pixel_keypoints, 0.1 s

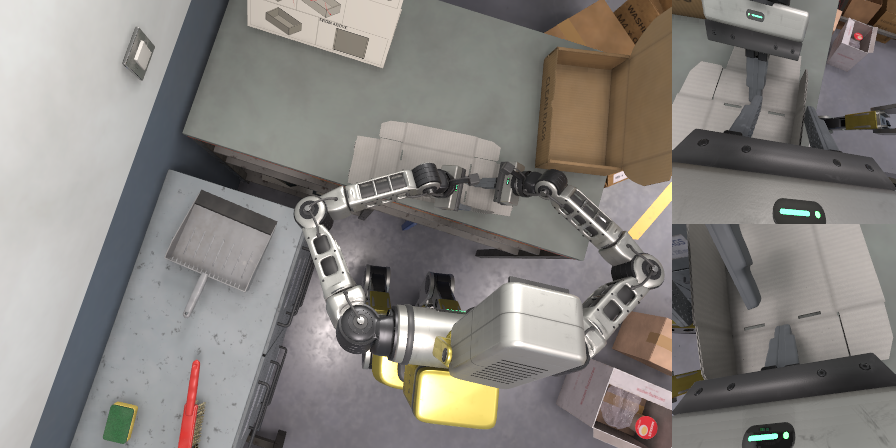R 406 -117 1255, -62 -9 78, 21 -98 6, 0. L 362 -78 1199, 70 15 70, -20 98 -2, 59. Base. Camera 1256, 1 -7 -100

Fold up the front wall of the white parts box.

R676440514637445514638435514 L608431506628463506633426505 B500500500
